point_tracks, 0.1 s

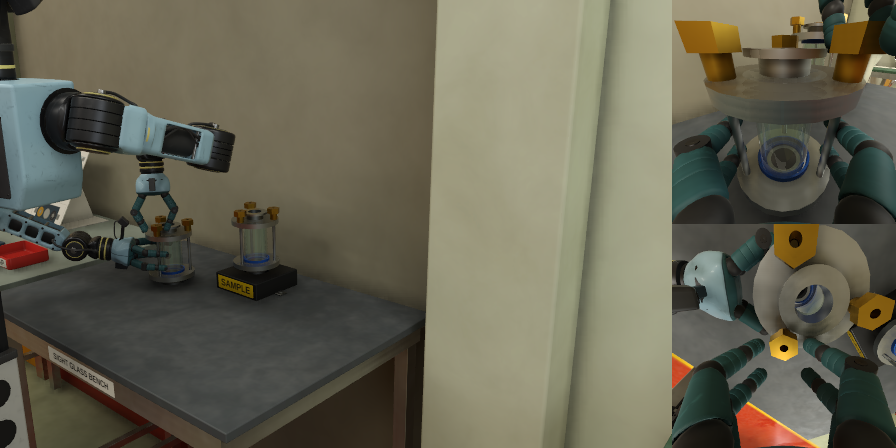R -455 4 1652, 3 99 14, 97 -6 22, 39, tips 18 -28 131, 19 28 131, -19 27 131, -19 -27 131. L -455 82 1736, 98 12 18, 15 26 -95, 84, tips 19 49 131, 19 -51 132, -19 -51 132, -19 49 132. Base. Camera 617, 0 -96 -27
0: (151.6, 177.3, 1.636)
1: (142.8, 225.5, 1.646)
2: (167.0, 224.0, 1.659)
3: (0.018, -0.028, 0.131)
4: (0.019, 0.028, 0.131)
5: (-0.019, 0.027, 0.131)
6: (-0.019, -0.027, 0.131)
10: (116.8, 249.1, 1.714)
11: (161.6, 260.3, 1.686)
12: (165.7, 248.2, 1.786)
13: (0.019, 0.049, 0.131)
14: (0.019, -0.051, 0.132)
15: (-0.019, -0.051, 0.132)
16: (-0.019, 0.049, 0.132)
base: (0.000, 0.000, 0.000)

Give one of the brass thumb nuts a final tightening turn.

0: (151.6, 177.2, 1.636)
1: (143.9, 225.4, 1.646)
2: (166.1, 224.0, 1.658)
3: (0.018, -0.022, 0.131)
4: (0.019, 0.022, 0.131)
5: (-0.019, 0.021, 0.131)
6: (-0.019, -0.022, 0.131)
10: (116.9, 249.0, 1.713)
11: (162.0, 259.3, 1.693)
12: (165.4, 248.9, 1.778)
13: (0.019, 0.030, 0.132)
14: (0.018, -0.020, 0.131)
15: (-0.020, -0.021, 0.131)
16: (-0.020, 0.024, 0.131)
